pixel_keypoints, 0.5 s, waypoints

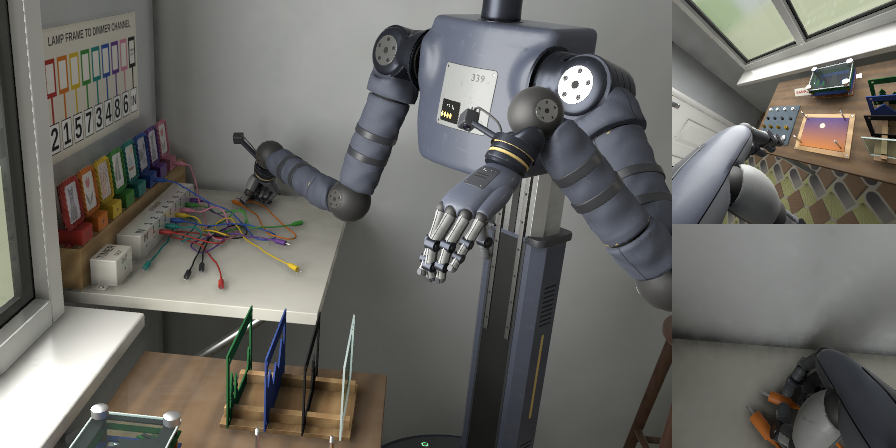R -243 -56 2039, -54 75 38, 35 -21 91, 0, tips 18 36 105, 19 57 107, 7 44 67, -10 40 60, -21 40 54. L 166 49 1029, -5 94 34, 79 -17 59, 96, tips 15 12 123, 21 -106 124, 4 -106 125, -13 -107 122, -28 -104 102. Base. Camera 646, 5 -94 -34

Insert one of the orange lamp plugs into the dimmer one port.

R436406490412460490415458490t500507498i501493497m500501496r500502496l500501498 L629426500 B500500500
